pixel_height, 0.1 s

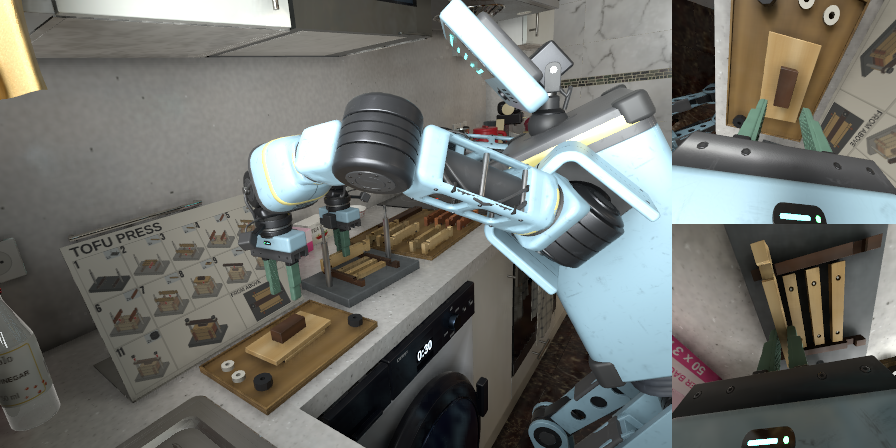R -24 387 1022, 0 100 0, 67 0 -74, 11. L -139 341 720, 0 100 -1, -79 1 61, 46. Base. Camera 459, -3 29 96, 99 11 0

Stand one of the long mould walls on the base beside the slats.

R343253064500500500489 L284289118 B500500500
